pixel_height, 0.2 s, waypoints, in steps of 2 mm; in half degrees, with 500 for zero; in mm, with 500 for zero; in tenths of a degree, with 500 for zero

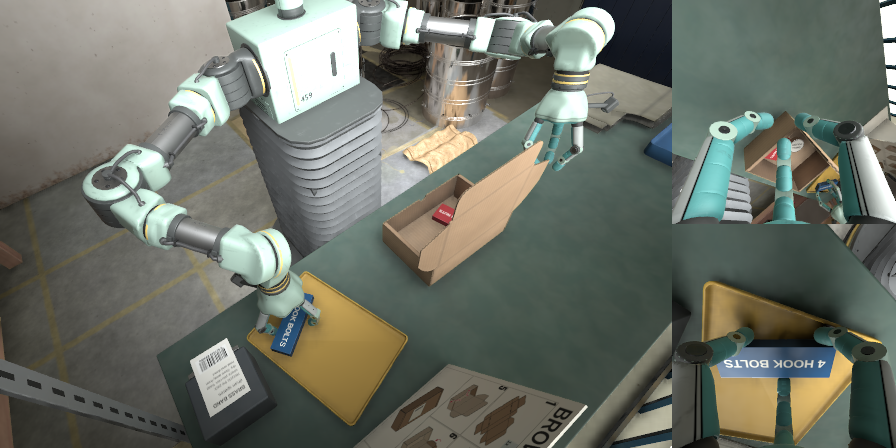R -167 703 310, 0 100 0, 74 0 67, 77, tips 0 -47 147, 40 23 147, -40 23 147. L 407 559 577, -4 94 -35, 46 -29 -84, 29, tips 0 23 146, 20 -11 147, -20 -11 147. Base. Camera 1503, -8 78 61, 100 10 0

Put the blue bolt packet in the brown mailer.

R290314399500500500499t500502500i498499500m502499500 L547160472500500500499t500500500i500500500m500500499 B500500500
